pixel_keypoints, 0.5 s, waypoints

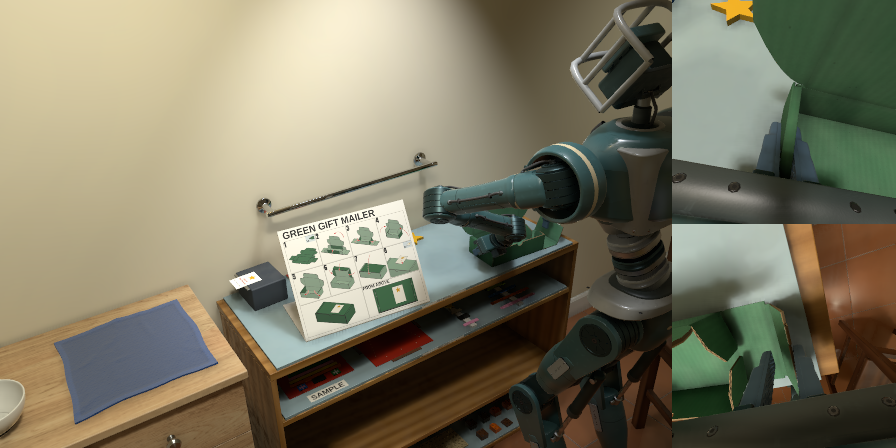R 706 -2 1963, 0 91 42, 90 -18 40, 23. L 454 86 1887, -27 34 90, 89 -26 37, 9. Base. Camera 1765, -7 -89 -46

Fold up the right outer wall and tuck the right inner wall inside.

R712453499704505502711502499 L660524502643540501638543503
